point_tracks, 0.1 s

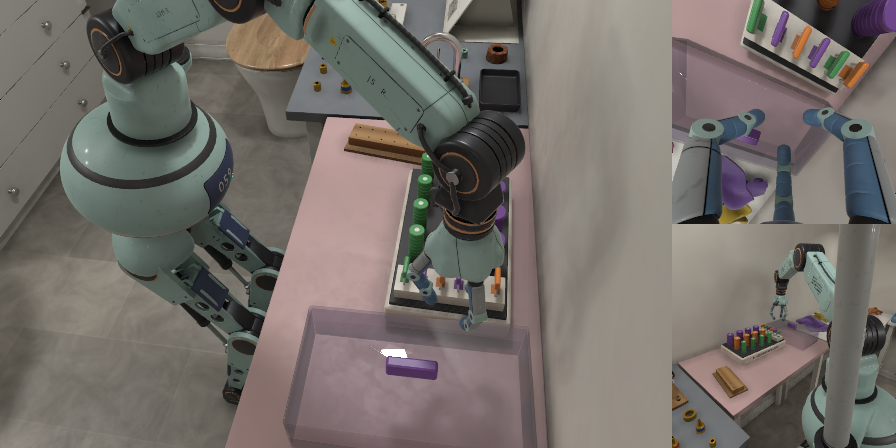R 164 104 789, 6 70 71, 96 15 -23, 50, tips 0 -33 146, 28 17 146, -29 16 147. Base. Camera 814, -7 -67 -74
0: (464.6, 239.3, 0.704)
1: (429.8, 294.7, 0.797)
2: (482.0, 304.3, 0.781)
3: (0.000, -0.033, 0.146)
4: (0.028, 0.017, 0.146)
5: (-0.029, 0.016, 0.147)
base: (0.000, 0.000, 0.000)

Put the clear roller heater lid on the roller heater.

0: (456.0, 250.0, 0.696)
1: (423.8, 298.6, 0.796)
2: (472.5, 319.7, 0.768)
3: (0.000, -0.034, 0.146)
4: (0.028, 0.016, 0.147)
5: (-0.029, 0.017, 0.146)
